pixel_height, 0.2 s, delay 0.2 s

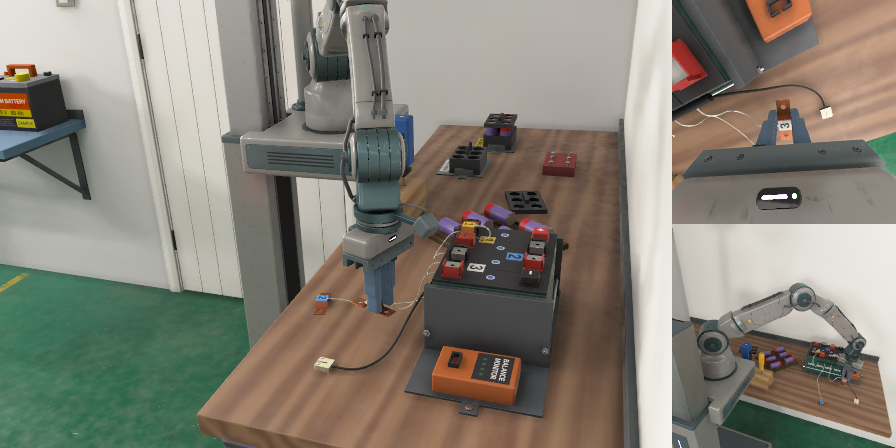R 37 498 851, -1 100 -1, -65 -2 -76, 19. Base. Camera 583, -2 40 92, 100 6 0

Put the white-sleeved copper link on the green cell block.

R384275124500534499481 B500500500
